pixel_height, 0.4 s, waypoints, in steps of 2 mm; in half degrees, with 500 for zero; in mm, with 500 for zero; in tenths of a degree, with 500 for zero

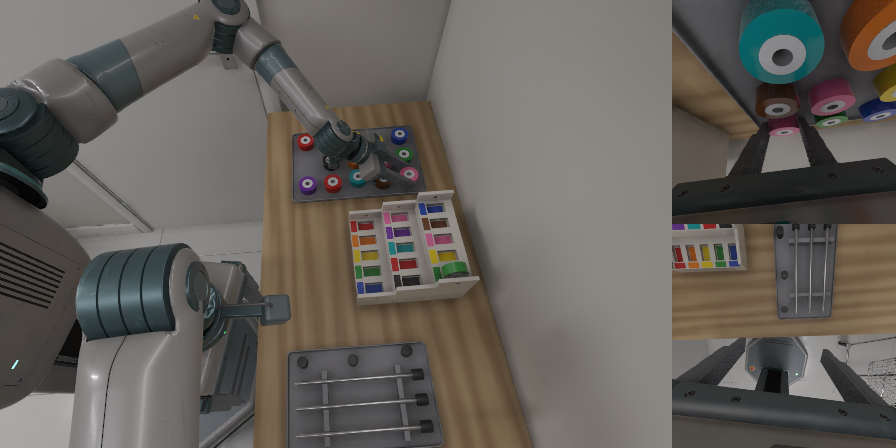R -151 495 71, 0 100 0, -11 0 -99, 128. L 171 729 546, 76 65 6, -8 1 100, 49. Base. Camera 1556, -3 88 48, 100 3 0

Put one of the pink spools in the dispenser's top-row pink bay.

R243345530500500500500 L418165461464467531495
